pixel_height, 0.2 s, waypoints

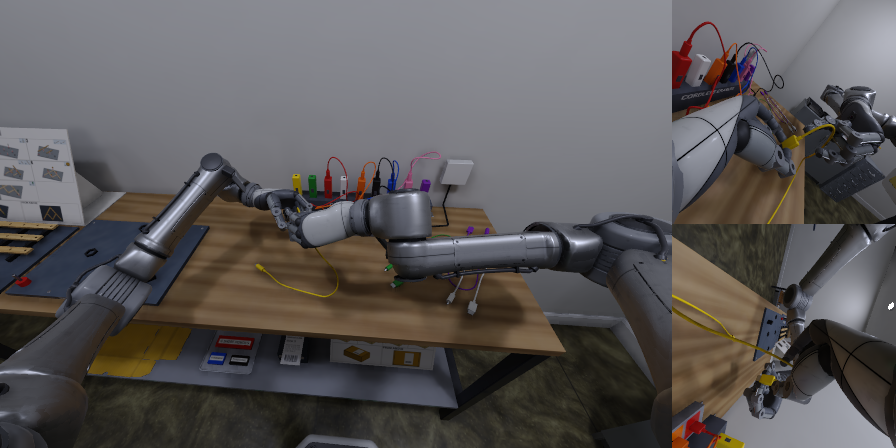R -70 364 395, -45 46 76, -86 0 -51, 14, tips 15 29 134, 16 73 135, 7 47 81, -11 43 72. L -90 400 432, 49 26 -83, -86 0 -51, 3, tips 18 -38 122, 19 -65 123, 7 -48 68, -12 -47 60. Base. Head 4 42. Camera 555, 0 68 74, 100 0 0

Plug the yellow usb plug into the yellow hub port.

R300222183500500500500t500500500i500500500m500500500r500500499 L298225155500500500497t501485495i502514494m500501500r500501500 B500500500 E500500
